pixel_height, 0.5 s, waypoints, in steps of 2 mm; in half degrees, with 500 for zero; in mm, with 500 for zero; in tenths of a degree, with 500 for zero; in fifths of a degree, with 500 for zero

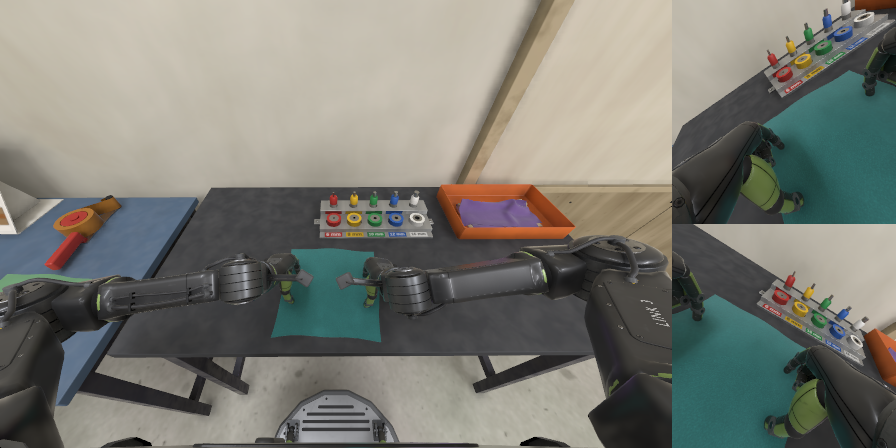R 78 531 285, -15 99 1, 5 0 100, 46, tips 15 5 124, 15 88 125, 7 43 75, -10 40 66, -21 39 59. L -109 531 294, 15 99 -2, -6 -1 -100, 46, tips 15 -5 124, 15 -88 126, 6 -44 74, -10 -40 66, -22 -39 60. Base. Head 0 46. Camera 1396, 0 72 70, 100 0 0

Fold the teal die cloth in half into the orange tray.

R365287432500500500488t500509500i500493500m500500500r500500500l501500500 L293283432498500500492t500494501i499505500m500500499r500500499l500500500 B500501500
